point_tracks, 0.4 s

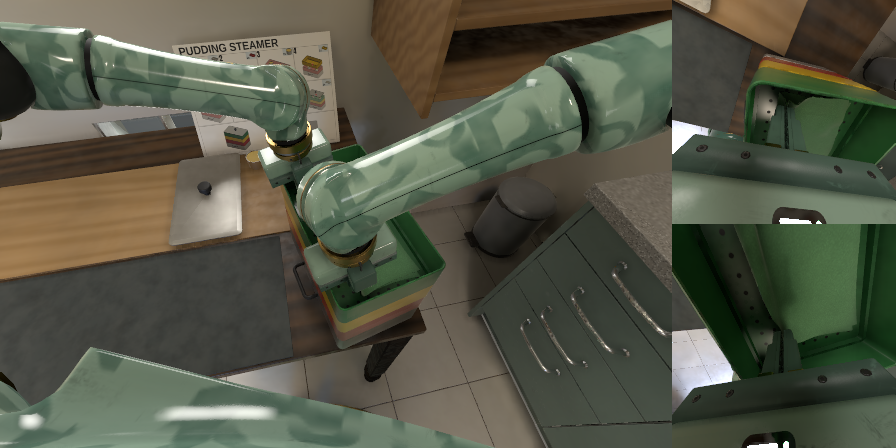R 33 90 475, 13 53 84, 91 -39 10, 2. L -54 -57 576, 12 54 84, 91 -39 12, 2. Base. Head 12 55. Camera 1411, 0 -57 -82
0: (348.3, 244.3, 0.375)
1: (349.2, 283.1, 0.474)
2: (362.2, 277.3, 0.476)
10: (292.1, 146.0, 0.476)
11: (312.2, 190.8, 0.577)
12: (301.5, 195.2, 0.575)
base: (0.000, 0.000, 0.000)
head: (0.212, 0.959)

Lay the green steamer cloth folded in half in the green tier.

0: (347.6, 244.1, 0.376)
1: (348.2, 283.0, 0.475)
2: (361.9, 276.8, 0.478)
10: (291.1, 145.9, 0.476)
11: (311.6, 190.6, 0.578)
12: (300.5, 195.2, 0.575)
head: (0.214, 0.958)
